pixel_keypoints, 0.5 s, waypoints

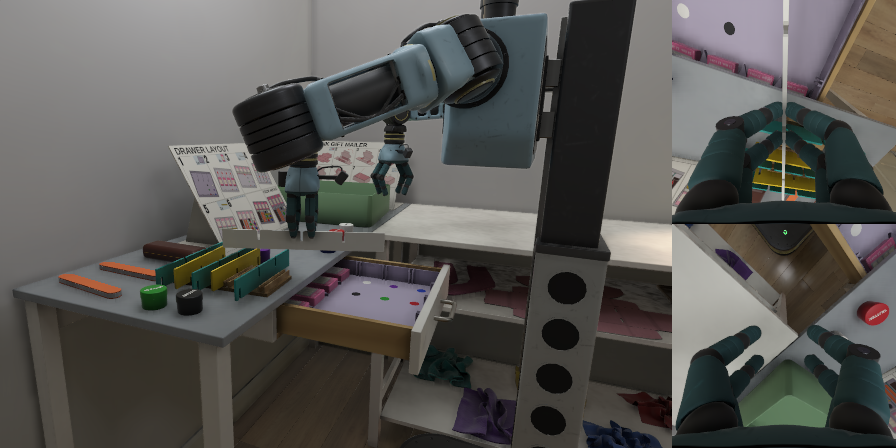R 165 -101 1247, -2 98 21, -92 7 -38, 46, tips 19 -31 131, 19 32 131, -19 31 131, -19 -31 131. L -68 14 872, -2 97 23, -6 22 -97, 0, tips 19 7 129, 19 -6 130, -19 -6 130, -19 7 130. Base. Camera 384, 2 -98 -21

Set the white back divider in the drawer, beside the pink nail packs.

R556386500564447500545448500t500500500i500500500m500500500r500500500 L491427557495510562487507552t500476484i500536471m500536471r500463471 B500500500
